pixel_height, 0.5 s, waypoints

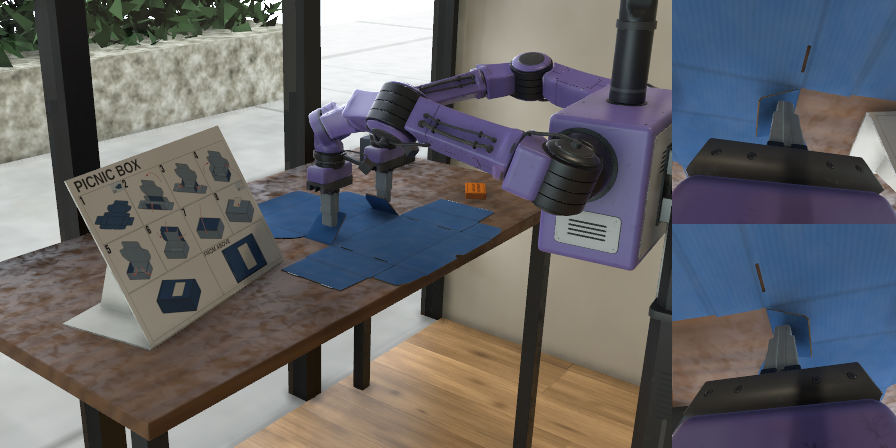R 113 623 1864, 1 100 1, -64 1 -77, 0. L -10 623 1705, 0 100 -1, -64 0 -77, 0. Base. Camera 671, 0 35 94, 100 0 0

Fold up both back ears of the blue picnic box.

R379209019500500501500 L332230020500500500501
